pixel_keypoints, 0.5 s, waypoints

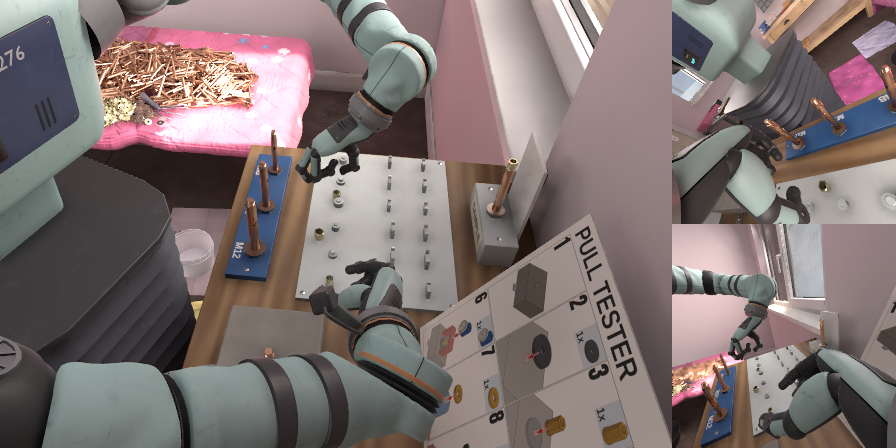R 4 66 617, -61 -4 79, 70 -50 52, 21, tips 13 16 104, 13 62 106, 5 37 62. L -11 -69 820, -4 69 72, 90 -28 32, 23, tips 13 -15 90, 13 -63 91, 6 -37 62. Base. Camera 668, 4 -69 -72

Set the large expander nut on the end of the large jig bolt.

R577608500492598502514572498t500501500i500500500m500500500 L495334500509425503474439497t502513513i499484513m500500499 B500500500
